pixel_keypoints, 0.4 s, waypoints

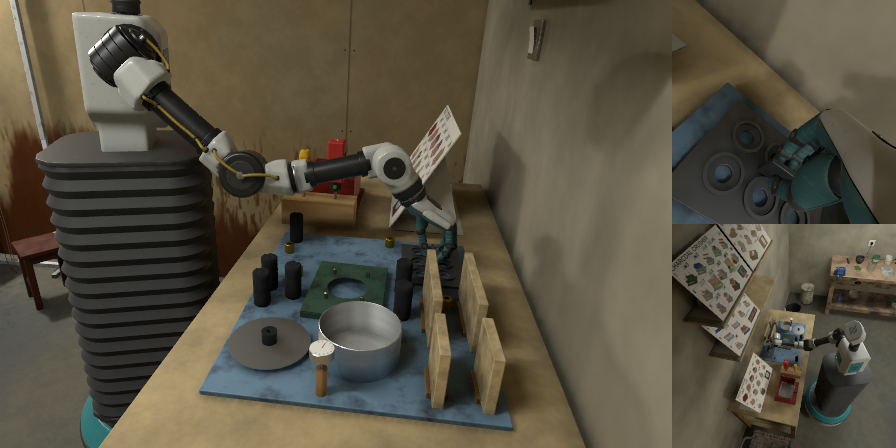R 211 60 1031, -3 92 40, 100 6 -5, 7, tips 15 35 124, 21 57 126, 4 57 125, -13 58 122, -28 58 110. Base. Camera 505, 3 -92 -40

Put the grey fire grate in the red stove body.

R601463500591539500599540500t500510497i499493498m500496500r500491500l500494500 B500500500
